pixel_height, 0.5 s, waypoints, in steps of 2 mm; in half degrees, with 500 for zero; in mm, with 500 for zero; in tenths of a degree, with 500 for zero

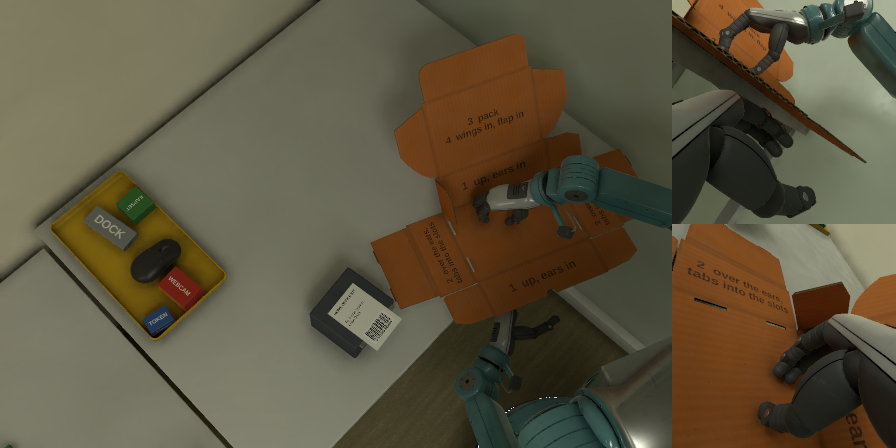R 317 1403 628, -1 100 1, -97 -1 23, 31, tips 15 25 123, 21 70 125, 5 72 125. L 415 1467 464, 93 4 37, 34 31 -89, 46, tips 16 -16 124, 21 -78 126, 4 -77 125. Base. Camera 2180, -1 92 40, 100 1 0

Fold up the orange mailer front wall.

R497221382499500499507t500495501i500503501m500501501 L548301373511498516499t500500500m500500500 B500500500
